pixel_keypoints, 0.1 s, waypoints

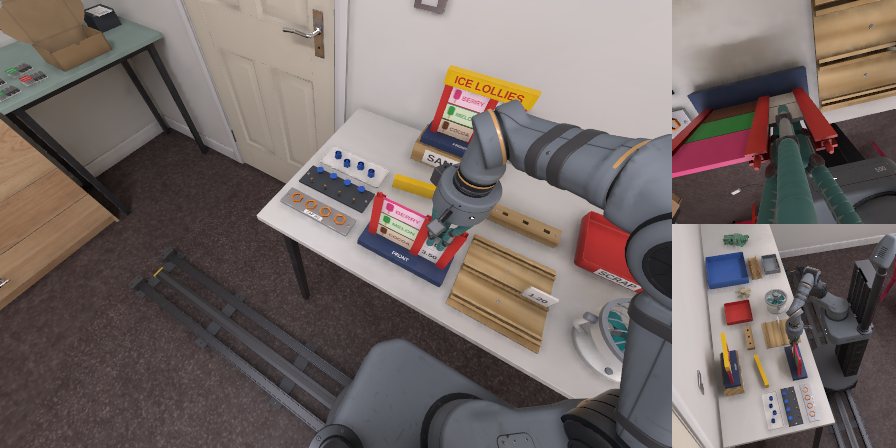R 230 40 634, 1 55 84, 100 3 -2, 12. Base. Camera 670, 0 -54 -84

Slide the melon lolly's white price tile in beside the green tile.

R618478499590524500607525500 B500500500
